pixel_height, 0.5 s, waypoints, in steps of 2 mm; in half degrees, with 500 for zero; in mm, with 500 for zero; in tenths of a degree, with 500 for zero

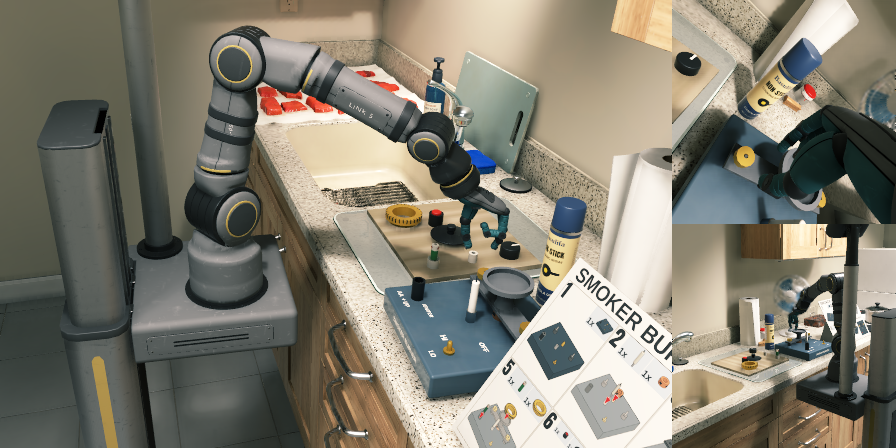R 265 548 967, 0 100 0, 100 0 -1, 19, tips 13 17 105, 13 60 105, 5 37 63. Base. Camera 1611, 2 47 88, 100 -4 0

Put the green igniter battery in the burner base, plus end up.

R439231505501484500496t500503500i500499500m500500500 B500500500
